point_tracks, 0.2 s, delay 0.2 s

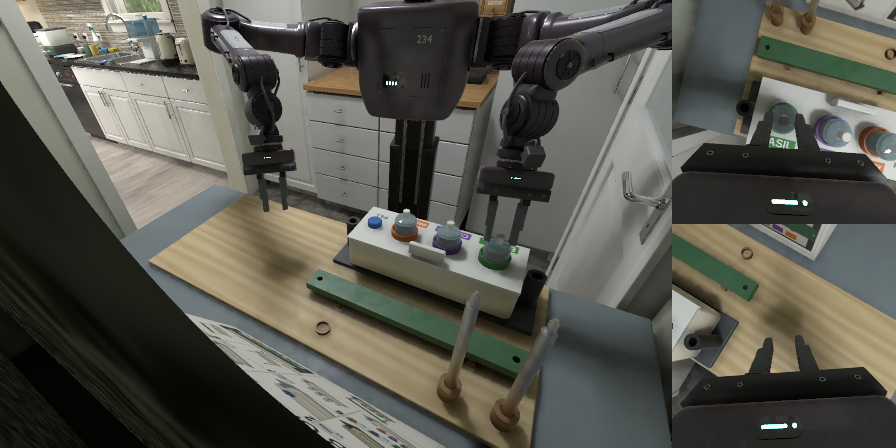R -137 -42 745, 9 98 17, -99 10 -3, 31. L 297 22 592, -9 96 25, -93 -17 33, 31. Base. Camera 549, -6 -80 -60
0: (267.6, 150.6, 0.724)
1: (285.7, 203.3, 0.746)
2: (263.2, 205.5, 0.744)
10: (514.8, 168.2, 0.562)
11: (484.3, 232.4, 0.601)
12: (515.4, 237.7, 0.584)
base: (0.000, 0.000, 0.000)

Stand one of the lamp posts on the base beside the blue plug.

0: (267.6, 150.4, 0.724)
1: (285.7, 203.2, 0.746)
2: (263.2, 205.4, 0.744)
10: (517.4, 159.3, 0.553)
11: (486.1, 225.0, 0.592)
12: (517.8, 230.2, 0.575)
